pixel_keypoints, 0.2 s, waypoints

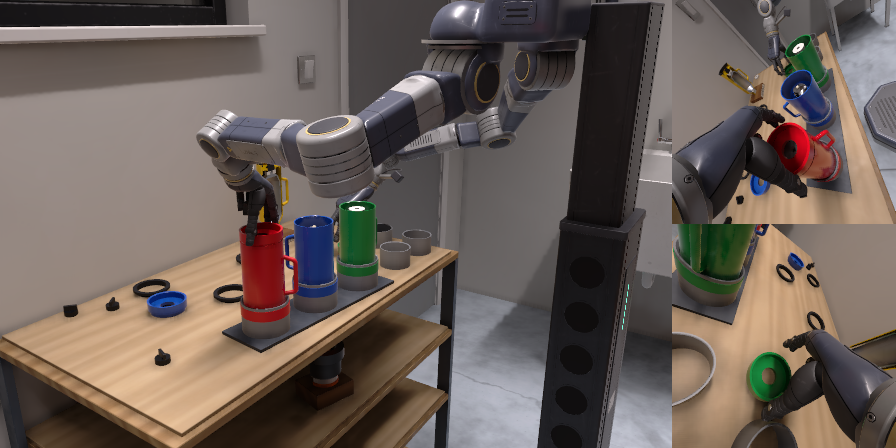R 48 27 1672, 1 95 31, -88 16 -45, 96, tips 15 -12 123, 23 104 125, 6 106 125, -10 40 66, -21 40 60. L -149 12 1196, 1 95 31, -25 31 -92, 96, tips 16 13 123, 24 -105 124, 6 -106 125, -10 -40 65, -21 -39 59. Base. Camera 615, -1 -95 -31

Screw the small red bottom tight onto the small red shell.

R516450500t500500500i500502500m500500500r500500500l501500500 L421420499425523500425495501t500500500i500500500m500500500r500500500l500500499 B500500500
